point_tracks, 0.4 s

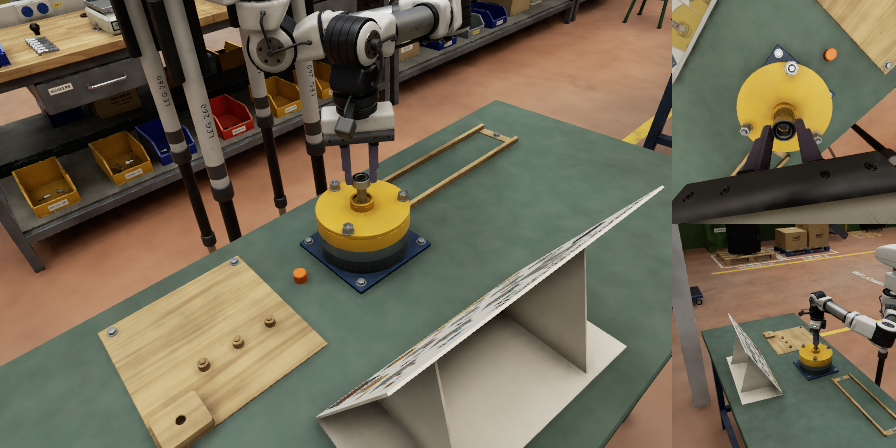R 42 -83 785, 9 78 63, -100 7 4, 31. Base. Camera 591, -8 -77 -63
0: (355.8, 108.9, 0.710)
1: (374.7, 173.1, 0.784)
2: (345.0, 175.5, 0.786)
base: (0.000, 0.000, 0.000)

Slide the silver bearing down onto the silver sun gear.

0: (355.9, 115.3, 0.717)
1: (371.3, 178.7, 0.791)
2: (348.6, 180.5, 0.793)
